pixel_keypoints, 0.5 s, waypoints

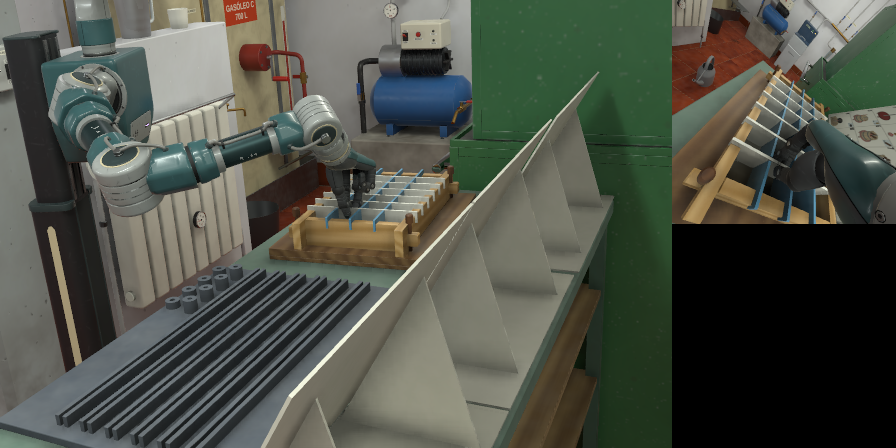R 24 -30 1480, 12 92 37, 44 -38 81, 0, tips 15 37 125, 24 52 126, 6 53 125, -10 43 56, -22 42 51. Base. Camera 551, -7 -94 -34

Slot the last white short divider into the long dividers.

R504384501508481497516471504t500493499i500511500m500507500r500499501l500499502 B500500500
